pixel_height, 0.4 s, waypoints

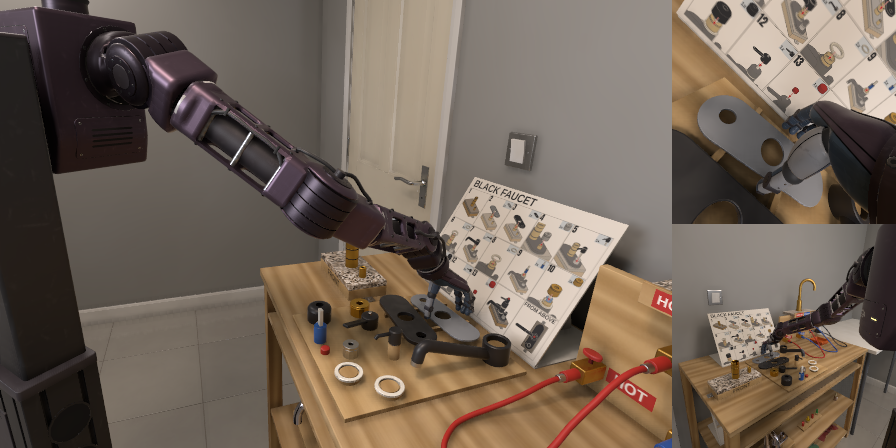R 244 440 768, 0 100 -1, 92 0 39, 72, tips 12 -2 105, 18 81 106, 3 82 105, -10 82 102, -23 80 90. Base. Camera 474, 1 31 95, 100 -3 0

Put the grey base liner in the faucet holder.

R443309035500500500490t500503500i500498500m500497500r500499500l499502499 B500500500
